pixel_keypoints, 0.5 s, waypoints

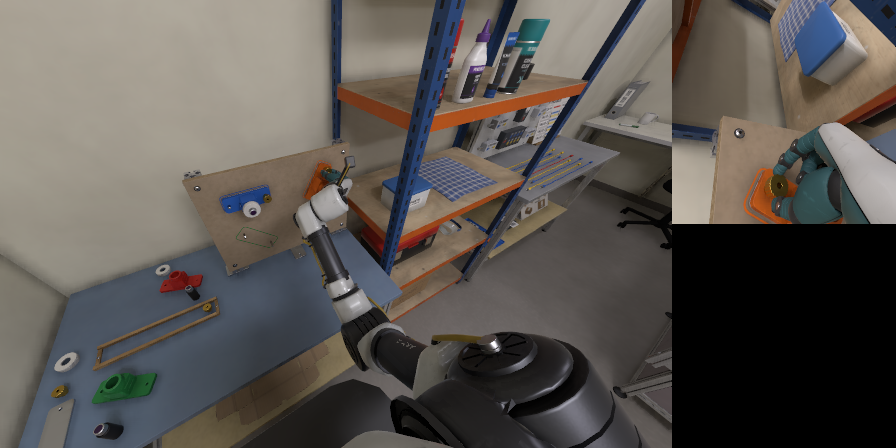R -22 -167 724, -49 -58 65, 76 8 65, 8, tips 8 30 125, 21 63 126, 7 44 73, -9 40 66, -21 40 60. Base. Head -30 42. Camera 1544, 0 -74 -67

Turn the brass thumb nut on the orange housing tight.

R512448500488419495496423504t506494500i494506500m500500500r500500500l500500500 B500500500
